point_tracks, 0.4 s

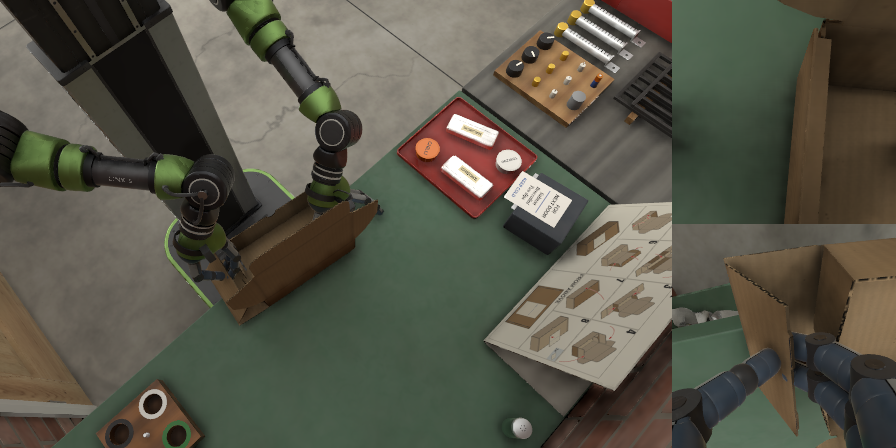R -223 96 968, 20 57 80, 81 -55 19, 0, tips 0 -11 144, 12 4 145, -12 5 148. L 22 14 1051, 33 68 66, -81 56 -18, 126, tips 0 84 140, 12 -84 141, -12 -83 141. Base. Camera 989, -4 -38 -92
0: (198.1, 238.6, 0.872)
1: (219.2, 273.9, 0.966)
2: (227.8, 268.2, 0.970)
3: (0.000, -0.011, 0.144)
4: (0.012, 0.004, 0.145)
5: (-0.012, 0.005, 0.148)
10: (326.2, 189.4, 0.972)
11: (317.6, 248.6, 1.038)
12: (371.7, 210.6, 1.064)
13: (0.000, 0.084, 0.140)
14: (0.012, -0.084, 0.141)
15: (-0.012, -0.083, 0.141)
base: (0.000, 0.000, 0.000)

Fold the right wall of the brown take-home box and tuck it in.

0: (195.5, 239.8, 0.866)
1: (218.4, 274.0, 0.962)
2: (226.9, 268.1, 0.965)
3: (0.000, -0.001, 0.140)
4: (0.012, -0.004, 0.142)
5: (-0.012, -0.011, 0.138)
10: (325.9, 190.8, 0.978)
11: (317.4, 249.3, 1.045)
12: (371.4, 211.4, 1.070)
13: (0.000, 0.079, 0.142)
15: (-0.012, -0.073, 0.145)
